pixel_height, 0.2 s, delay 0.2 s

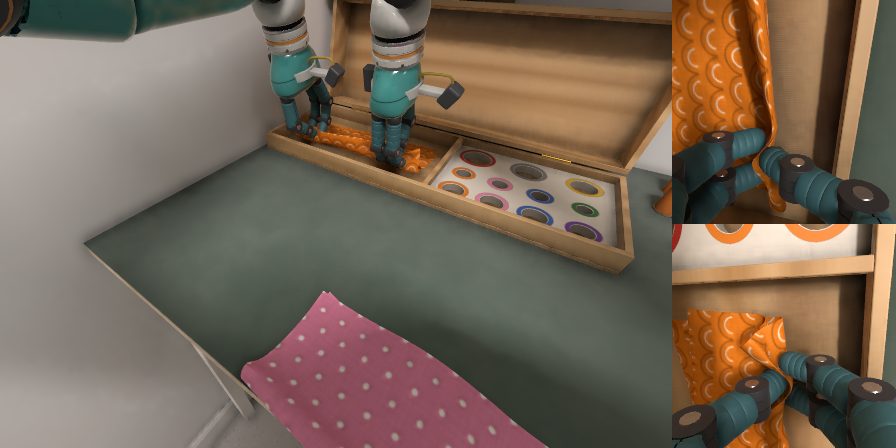R 96 228 421, 15 97 20, -54 25 -80, 0, tips 0 -7 147, 12 5 148, -12 6 148. L -47 231 499, 13 97 20, -55 23 -80, 0, tips 0 -7 142, 12 -19 145, -12 -18 145. Base. Head 10 42. Camera 263, 0 67 74, 100 0 0

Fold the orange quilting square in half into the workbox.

R392158030497500502501t500513494i500490496m500490495 L305137028497500503501t500497498i500504499m500503499
